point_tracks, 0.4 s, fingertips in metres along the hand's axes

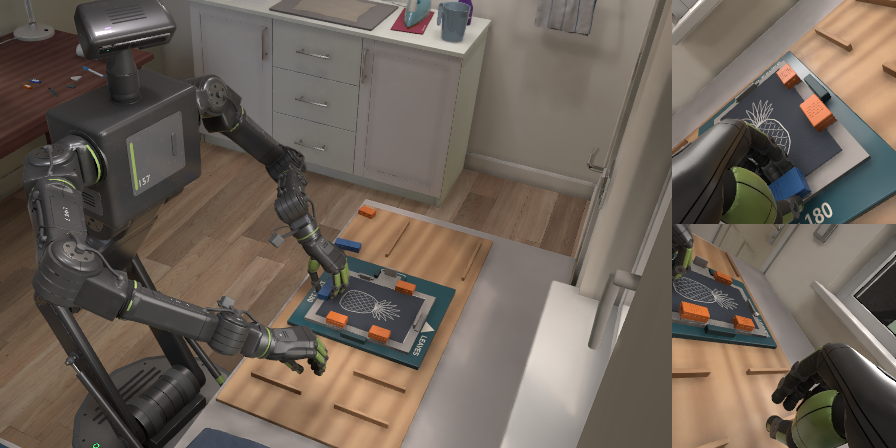R -61 281 1442, 23 72 66, 89 -43 16, 12, tips 15 33 124, 21 60 125, 4 60 125, -12 61 122, -28 62 109. L -25 159 1723, -5 83 56, -89 -29 35, 20, tips 15 -29 124, 21 -65 125, 4 -64 125, -12 -63 122, -27 -60 109. Base. Camera 1181, 5 -81 -58
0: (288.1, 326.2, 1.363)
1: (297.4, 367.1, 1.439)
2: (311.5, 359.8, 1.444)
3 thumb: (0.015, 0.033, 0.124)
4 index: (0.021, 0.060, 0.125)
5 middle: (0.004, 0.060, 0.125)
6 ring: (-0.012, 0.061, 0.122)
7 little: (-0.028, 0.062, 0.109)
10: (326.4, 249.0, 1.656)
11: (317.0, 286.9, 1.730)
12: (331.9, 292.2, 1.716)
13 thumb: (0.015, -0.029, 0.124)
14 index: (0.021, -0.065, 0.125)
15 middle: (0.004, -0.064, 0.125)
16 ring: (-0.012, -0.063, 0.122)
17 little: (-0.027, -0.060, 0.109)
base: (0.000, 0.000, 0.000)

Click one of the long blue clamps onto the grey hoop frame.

0: (288.3, 326.2, 1.363)
1: (297.5, 367.2, 1.439)
2: (311.7, 359.8, 1.444)
3 thumb: (0.014, 0.033, 0.124)
5 middle: (0.004, 0.061, 0.125)
6 ring: (-0.012, 0.060, 0.122)
7 little: (-0.028, 0.063, 0.109)
10: (326.9, 247.4, 1.653)
11: (315.5, 284.5, 1.729)
12: (333.2, 291.1, 1.713)
13 thumb: (0.015, -0.024, 0.124)
14 index: (0.021, -0.069, 0.126)
15 middle: (0.004, -0.069, 0.125)
16 ring: (-0.012, -0.068, 0.122)
17 little: (-0.027, -0.065, 0.109)
